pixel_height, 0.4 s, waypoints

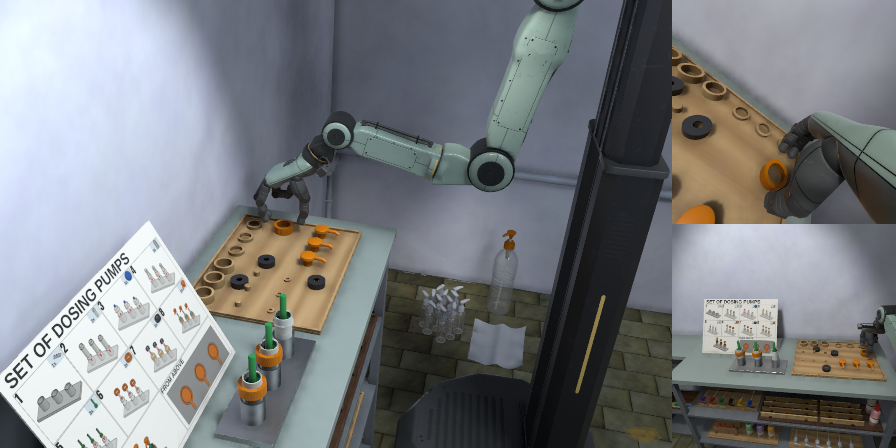R -94 835 1476, 0 100 0, -97 0 23, 65, tips 19 14 149, 31 98 150, 8 99 150, -13 48 79. Camera 883, 2 50 87, 100 -4 0

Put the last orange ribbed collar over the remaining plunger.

R283222029500500500485t500508500i500491500m500491500r500500500
